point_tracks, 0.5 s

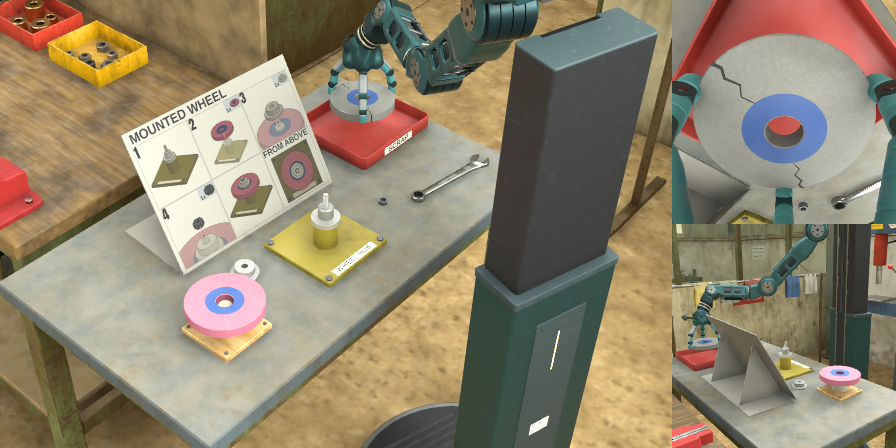R 60 -289 2359, 0 77 63, 86 32 -39, 141, tips 0 -79 153, 69 40 153, -68 39 153. Base. Camera 1392, 1 -76 -65
0: (362.0, 51.5, 2.283)
1: (330.9, 88.0, 2.391)
2: (392.3, 107.0, 2.328)
3: (0.000, -0.079, 0.153)
4: (0.069, 0.040, 0.153)
5: (-0.068, 0.039, 0.153)
base: (0.000, 0.000, 0.000)

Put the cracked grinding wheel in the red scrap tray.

0: (361.3, 59.2, 2.293)
1: (332.8, 95.0, 2.399)
2: (388.0, 113.5, 2.342)
3: (0.000, -0.036, 0.155)
4: (0.016, 0.007, 0.151)
5: (-0.015, 0.006, 0.150)
